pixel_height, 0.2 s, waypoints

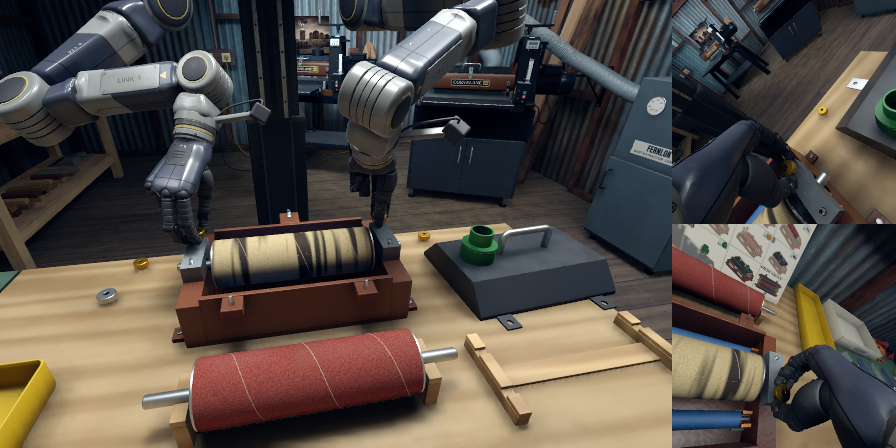R -219 278 480, -1 100 1, -23 0 -97, 18, tips 14 31 124, 24 63 125, 7 65 126, -10 41 58, -22 41 52. L 74 277 533, -1 100 0, -13 -1 -99, 18, tips 15 -31 124, 24 -64 126, 7 -64 126, -10 -41 57, -22 -41 52. Base. Camera 397, 0 48 88, 100 0 0

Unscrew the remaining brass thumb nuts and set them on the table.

R196229121501449500485t502515495i499491497m500491497r500500500l500500500 L378214121500449500486t502484495i498510497m500509497r500500500l501500500 B500500500
